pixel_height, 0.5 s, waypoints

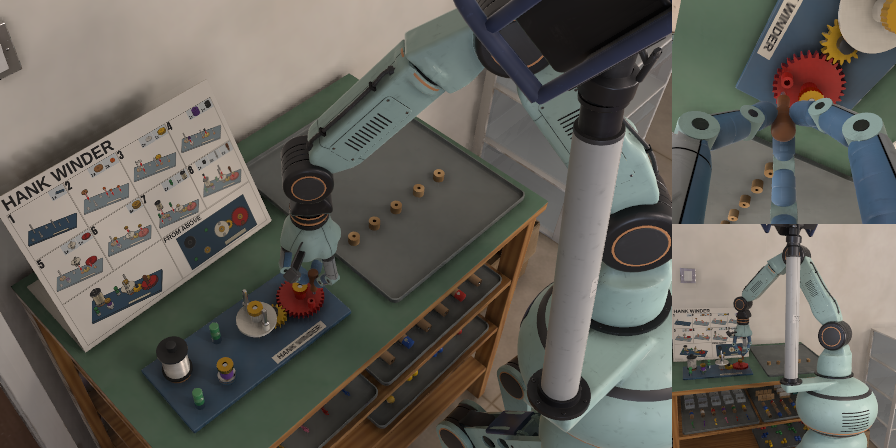R -36 1050 783, 1 100 0, -69 0 72, 13, tips 0 -15 146, 12 7 146, -13 7 146. Base. Camera 1162, 0 76 65, 100 0 0

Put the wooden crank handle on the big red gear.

R310278106499500501487t500507496i489495494m509494495
